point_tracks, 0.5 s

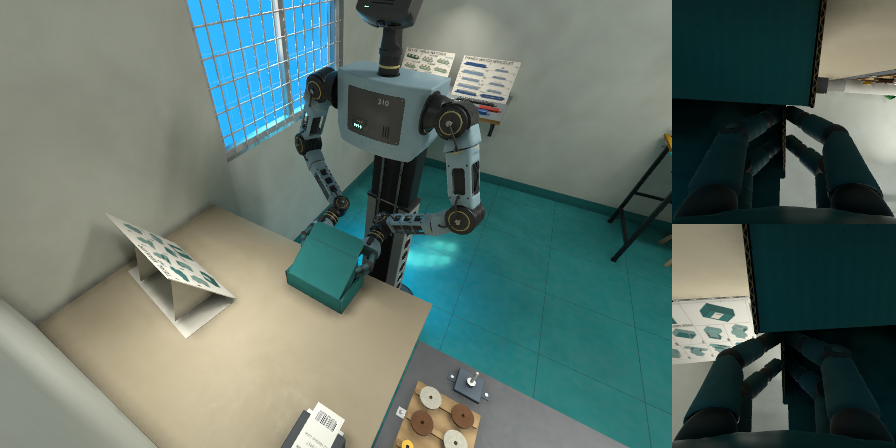R -104 86 1116, -55 71 -45, 82 34 -47, 0, tips 19 -9 131, 19 7 131, -19 7 131, -19 -9 131. L 66 158 1032, -51 72 -47, 86 38 -34, 0, tips 19 7 131, 19 -6 131, -19 -6 130, -19 7 130. Base. Camera 1711, 0 -75 -67
0: (324.9, 223.3, 1.170)
1: (304.2, 245.6, 1.121)
2: (308.5, 247.6, 1.111)
3: (0.019, -0.009, 0.131)
4: (0.019, 0.007, 0.131)
5: (-0.019, 0.007, 0.131)
6: (-0.019, -0.009, 0.131)
10: (370.6, 243.1, 1.089)
11: (357.1, 271.1, 1.029)
12: (351.9, 268.6, 1.036)
13: (0.019, 0.007, 0.131)
14: (0.019, -0.006, 0.131)
15: (-0.019, -0.006, 0.130)
16: (-0.019, 0.007, 0.130)
base: (0.000, 0.000, 0.000)

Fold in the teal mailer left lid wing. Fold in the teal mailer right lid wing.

0: (324.7, 223.4, 1.168)
1: (301.9, 244.7, 1.124)
2: (310.3, 248.8, 1.106)
3: (0.019, -0.020, 0.131)
4: (0.019, 0.016, 0.131)
5: (-0.019, 0.017, 0.131)
6: (-0.019, -0.017, 0.131)
10: (370.5, 243.1, 1.088)
11: (357.0, 271.2, 1.029)
12: (351.7, 268.7, 1.036)
13: (0.019, -0.010, 0.122)
14: (0.019, 0.019, 0.116)
15: (-0.019, 0.016, 0.117)
16: (-0.019, -0.015, 0.117)
